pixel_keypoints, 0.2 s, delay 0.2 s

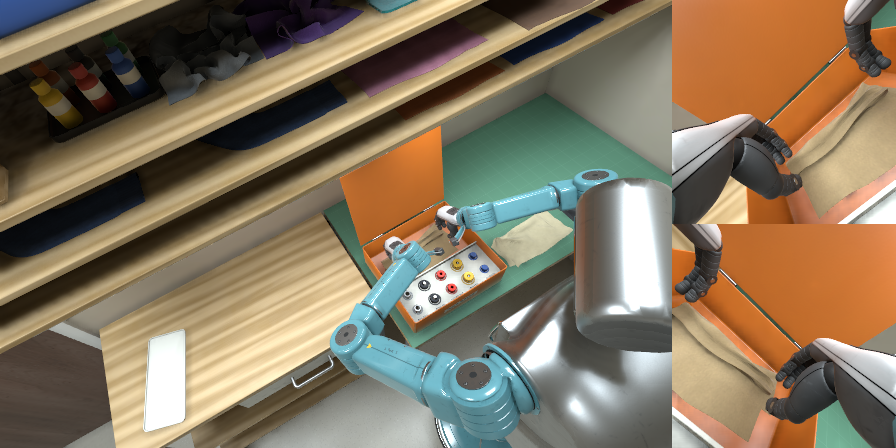R 358 21 1228, 16 54 83, -49 -69 54, 26, tips 15 26 124, 21 68 126, 4 67 125. L 196 114 1200, 16 54 83, 47 69 -55, 27, tips 15 -26 124, 21 -68 126, 4 -67 125. Base. Camera 1178, -16 -54 -83

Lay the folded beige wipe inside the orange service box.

R613478503615518501603500505t500495500i500505499m500506500 L559525503t500499500i500499500m500500500 B500500500
